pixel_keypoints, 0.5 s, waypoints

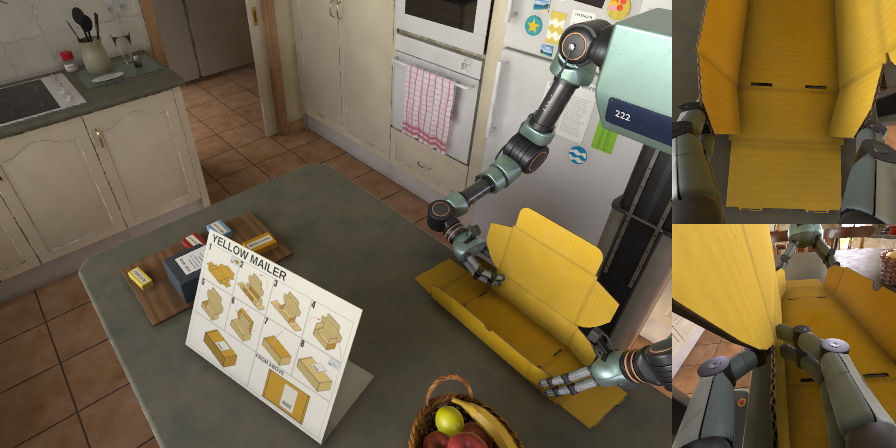R 413 139 1216, 53 69 -50, -84 36 -40, 0, tips 0 -15 144, 12 -2 144, -12 1 144. L 500 309 1018, -32 30 90, 82 -38 42, 126, tips 0 79 143, 12 -77 144, -12 -74 146. Base. Camera 942, -4 -78 -63

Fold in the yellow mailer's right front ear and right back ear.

R629533504662580505656585505t500520490i500488494m500489494 L778712503751691501710741504t500492504i500509504m500506503 B500500500
